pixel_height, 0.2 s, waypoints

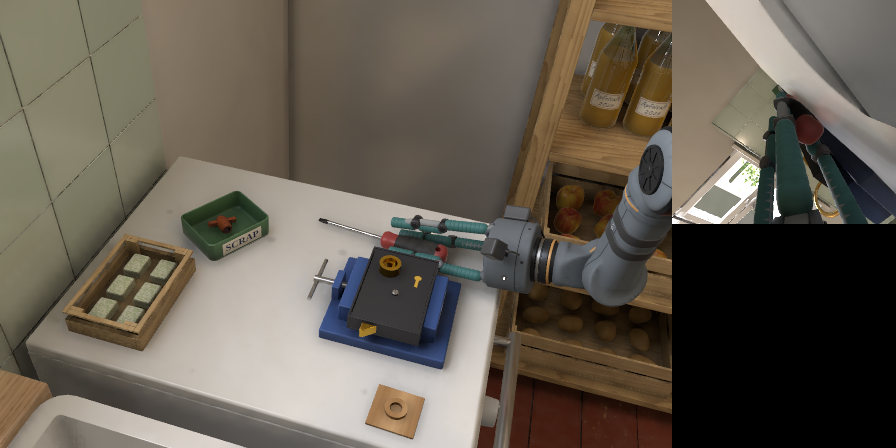R 129 685 757, -89 21 42, 18 98 -10, 37. Camera 714, 3 66 75, 100 -4 0

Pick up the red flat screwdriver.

R401236030500501500478
